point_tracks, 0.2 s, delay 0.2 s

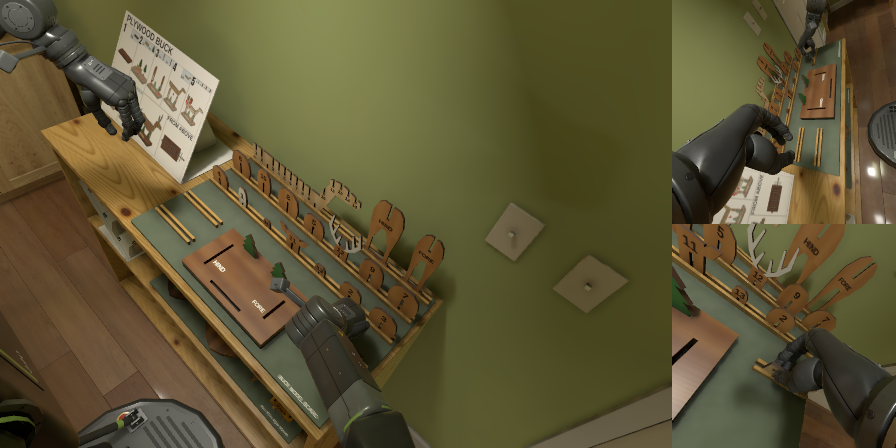R -3 222 844, -16 64 75, 68 -48 56, 2, tips 15 39 125, 24 56 126, 7 56 125, -10 40 59, -22 41 54. L -418 -180 792, -14 63 76, -98 -20 -1, 14, tips 15 -32 124, 23 -61 126, 7 -62 126, -10 -40 66, -22 -39 60. Base. Camera 1703, 14 -63 -76
0: (343.5, 301.9, 0.754)
1: (329.9, 334.4, 0.838)
2: (337.1, 327.7, 0.850)
3: (0.015, 0.039, 0.125)
4: (0.024, 0.056, 0.126)
5: (0.007, 0.056, 0.125)
6: (-0.010, 0.040, 0.059)
7: (-0.022, 0.041, 0.054)
10: (100.2, 73.2, 0.701)
11: (109.7, 128.0, 0.792)
12: (127.3, 131.6, 0.792)
13: (0.015, -0.032, 0.124)
14: (0.023, -0.061, 0.126)
15: (0.007, -0.062, 0.126)
16: (-0.010, -0.040, 0.066)
17: (-0.022, -0.039, 0.060)
base: (0.000, 0.000, 0.000)

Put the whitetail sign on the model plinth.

0: (322.3, 276.8, 0.745)
1: (308.5, 315.4, 0.822)
2: (315.4, 309.9, 0.834)
3: (0.016, 0.049, 0.121)
4: (0.023, 0.050, 0.124)
5: (0.006, 0.053, 0.123)
6: (-0.011, 0.042, 0.057)
7: (-0.021, 0.041, 0.053)
10: (99.9, 73.2, 0.700)
11: (109.4, 128.0, 0.791)
12: (127.2, 131.7, 0.791)
13: (0.015, -0.031, 0.124)
16: (-0.010, -0.040, 0.065)
17: (-0.021, -0.039, 0.059)
